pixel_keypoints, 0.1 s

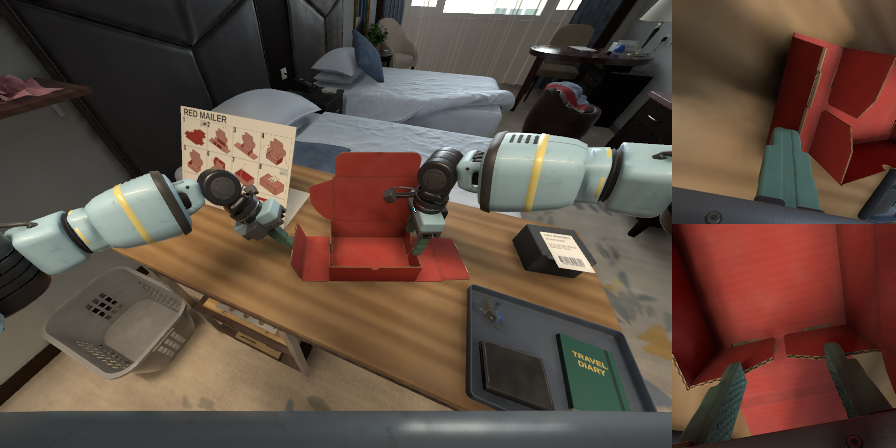R 201 40 581, 0 67 74, -1 -74 67, 64. L -124 46 577, 53 58 62, 85 -37 -38, 0. Base. Head 0 47. Camera 529, 0 -68 -73

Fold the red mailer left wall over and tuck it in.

R589476521580548510571507520 L419492535462525511455531520 B500500500
